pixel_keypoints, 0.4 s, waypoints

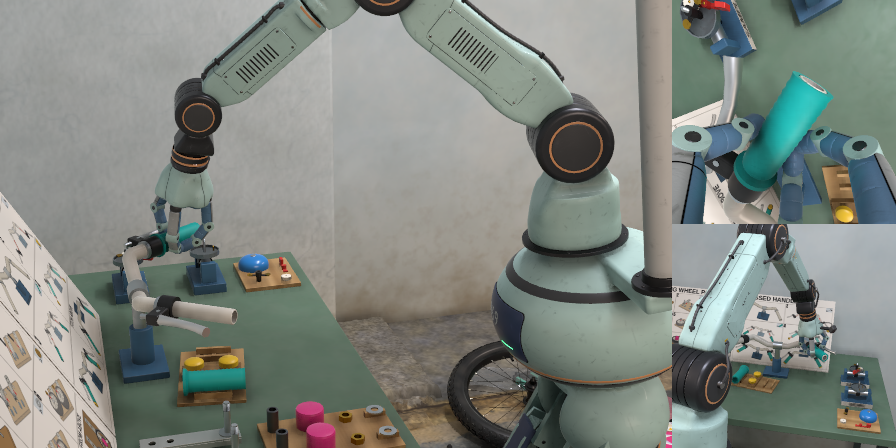R -267 32 1715, -21 85 49, 74 47 -49, 20, tips 0 -26 147, 6 13 141, -6 13 141. Base. Camera 733, -1 -94 -33

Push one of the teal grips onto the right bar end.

R351430499330512501351535498t500491500i511506502m488505502
